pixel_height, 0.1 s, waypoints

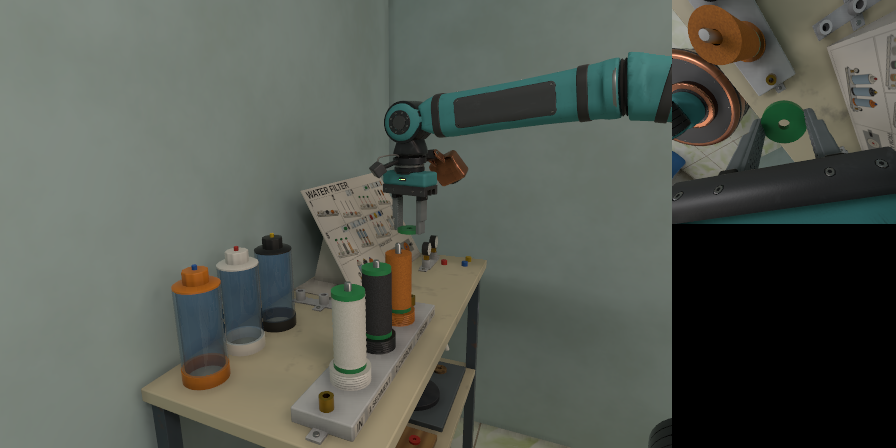R 153 225 916, 0 100 1, -70 0 72, 47. Camera 421, -1 23 97, 100 3 0

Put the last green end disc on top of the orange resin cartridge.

R400215237499503500490
